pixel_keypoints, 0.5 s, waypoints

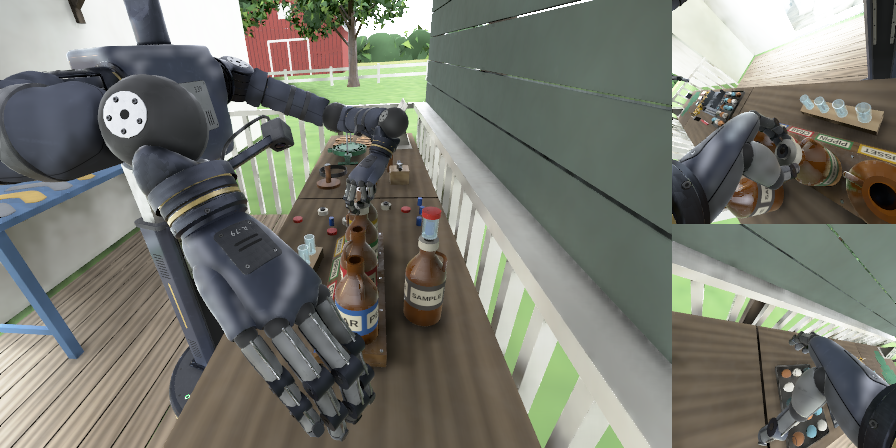R -37 117 283, 6 87 48, 76 27 -59, 96, tips 15 -26 115, 21 120 115, 4 120 116, -13 121 113, -28 116 93. L 66 -46 813, 6 88 48, 74 -36 57, 33, tips 18 -23 124, 24 -71 125, 6 -71 125, -10 -42 56, -22 -42 51. Base. Camera 583, -6 -87 -48

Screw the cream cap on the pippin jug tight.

R438522501t500500500i500500500r500500500l500501499 L523405500529469493518475508t501463485i498519495m500517494r500499499l501500500 B500500500
